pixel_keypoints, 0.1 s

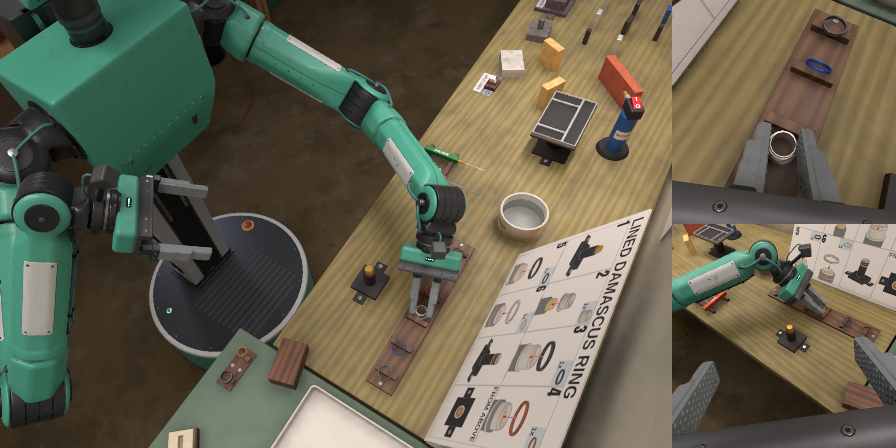R -208 -5 767, 89 11 45, 20 79 -58, 110. L 167 165 972, -13 97 22, -95 -19 26, 22. Camera 939, -11 -56 -82

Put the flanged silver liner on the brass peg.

R281480500363447500367546500 L595535497576619496594626498
